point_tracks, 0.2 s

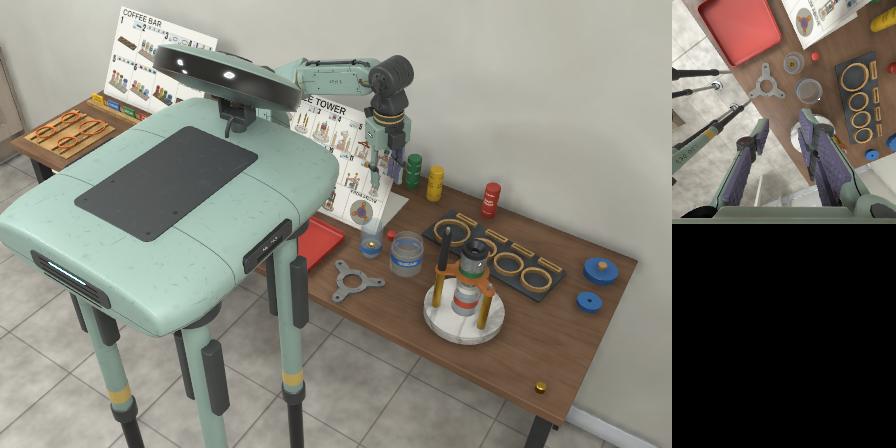R 109 -107 1522, 0 75 66, 89 -30 34, 38. Base. Camera 1253, 2 -75 -66
0: (386.9, 129.0, 1.443)
1: (372.6, 178.2, 1.512)
2: (395.4, 171.1, 1.532)
base: (0.000, 0.000, 0.000)

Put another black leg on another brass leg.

0: (366.6, 124.0, 1.474)
1: (353.0, 172.3, 1.543)
2: (375.5, 165.5, 1.564)
